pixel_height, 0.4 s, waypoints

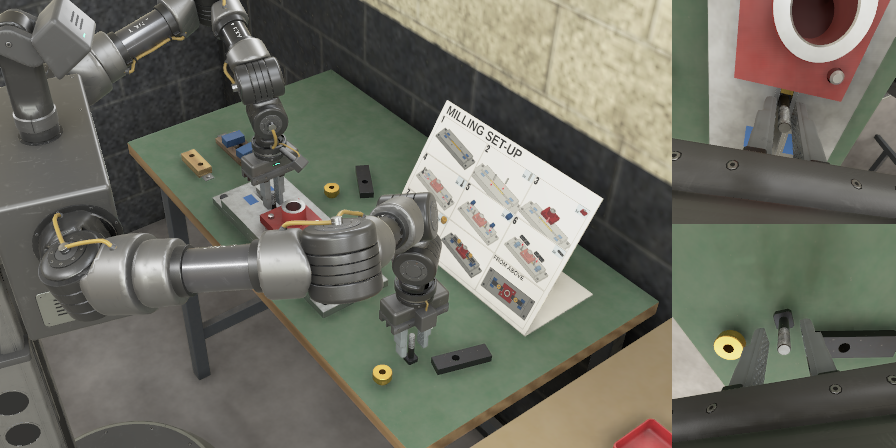R 118 1120 1023, 0 100 0, 87 0 50, 34. L -146 1104 1415, 0 100 0, -82 0 -58, 17. Base. Camera 1163, -1 64 77, 100 1 0

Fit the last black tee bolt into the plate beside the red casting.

R411343043500500500466 L272199059500500500510 B500500500
